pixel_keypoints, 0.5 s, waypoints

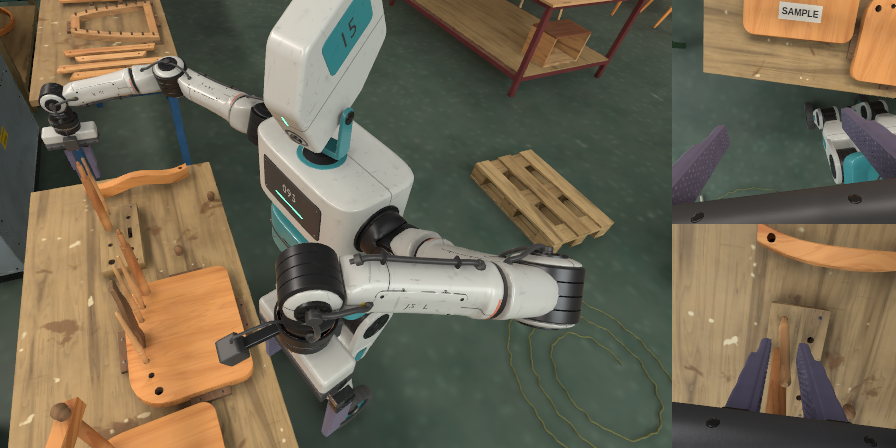R -747 -152 1253, -9 66 74, 92 -22 31, 30. L -50 228 588, -9 67 74, -62 -62 48, 128. Base. Camera 1111, 9 -67 -74

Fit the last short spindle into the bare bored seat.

R240376499250424503258423496 L467681500
